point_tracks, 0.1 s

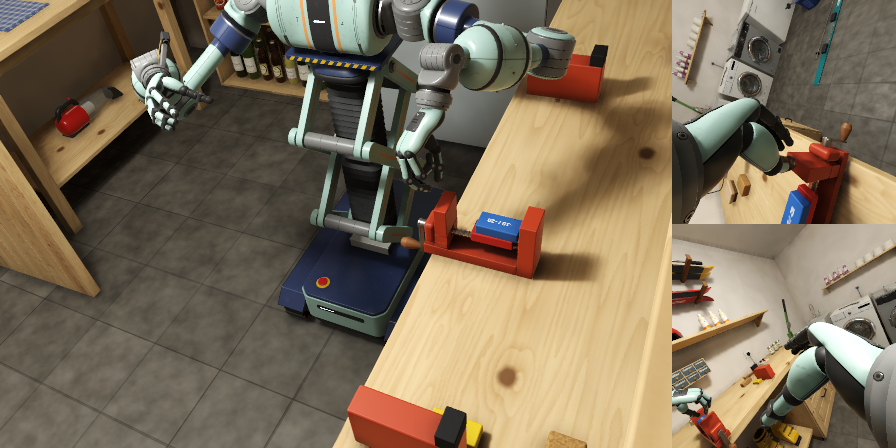R -300 -241 1278, 86 46 -21, -42 43 -80, 96, tips 15 -12 123, 21 106 124, 4 106 125, -13 107 122. L 174 -80 1150, 42 82 39, 83 -52 20, 15, tips 15 -29 125, 24 -59 126, 7 -60 126, -10 -40 66. Camera 1794, -16 -70 -70
0: (143.9, 82.7, 1.304)
1: (206.7, 99.0, 1.324)
2: (172.4, 114.6, 1.232)
3: (0.015, -0.012, 0.123)
4: (0.021, 0.106, 0.124)
5: (0.004, 0.106, 0.125)
6: (-0.013, 0.107, 0.122)
10: (404.6, 123.2, 1.103)
11: (436.1, 175.3, 1.153)
12: (421.1, 184.8, 1.146)
13: (0.015, -0.029, 0.125)
14: (0.024, -0.059, 0.126)
15: (0.007, -0.060, 0.126)
16: (-0.010, -0.040, 0.066)

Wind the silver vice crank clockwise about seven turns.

0: (144.0, 82.7, 1.304)
1: (206.7, 99.0, 1.325)
2: (172.4, 114.6, 1.232)
10: (394.4, 124.3, 1.121)
11: (426.4, 177.6, 1.162)
12: (414.9, 184.1, 1.160)
13: (0.015, -0.034, 0.125)
14: (0.024, -0.052, 0.126)
15: (0.007, -0.054, 0.126)
